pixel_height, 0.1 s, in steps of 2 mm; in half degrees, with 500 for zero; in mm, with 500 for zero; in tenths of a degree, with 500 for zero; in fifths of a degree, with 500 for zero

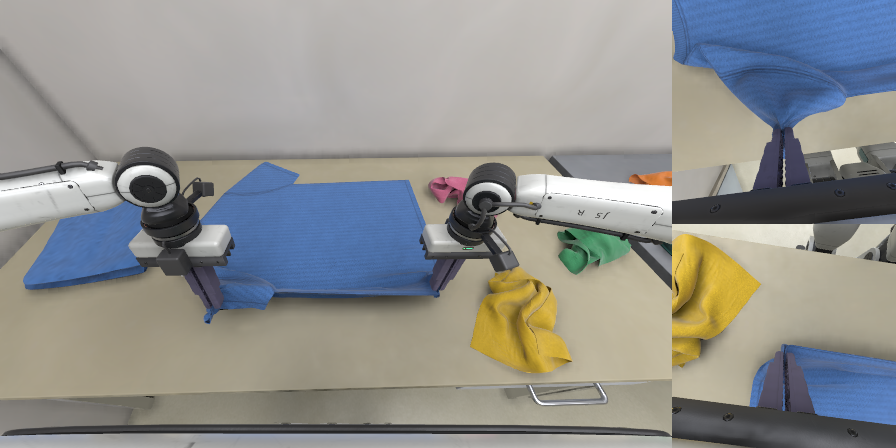R 225 501 250, 0 100 -8, -100 0 -2, 4. L -233 452 191, 0 98 -20, 100 0 2, 4. Base. Head 0 50. Camera 1367, 0 77 64, 100 0 0

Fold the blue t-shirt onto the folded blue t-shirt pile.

R438292428508500500497 L211321448500500500497 B500500500
